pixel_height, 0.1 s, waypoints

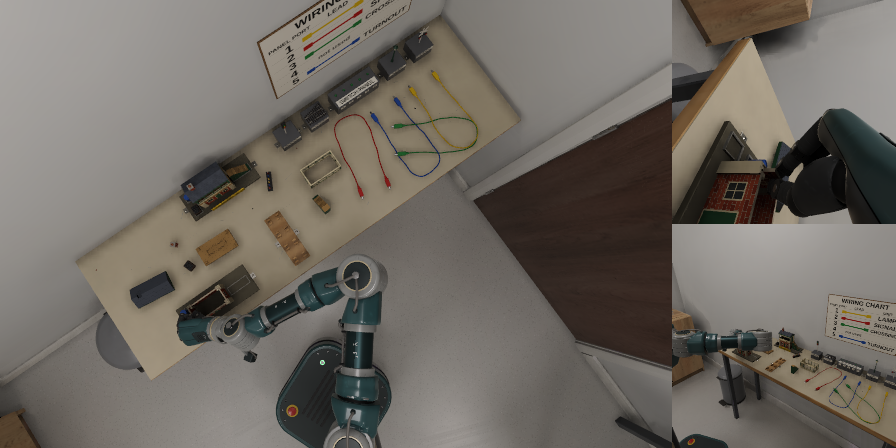R -386 1209 -123, -42 79 45, -84 -14 -53, 0, tips 15 37 125, 17 51 125, 6 45 63, -10 43 56, -22 42 50. Base. Camera 1277, 0 99 10, 100 0 0

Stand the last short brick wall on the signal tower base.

R192315061500500500500t502512496i500495498m500499501r500500500l500500500 B500499500
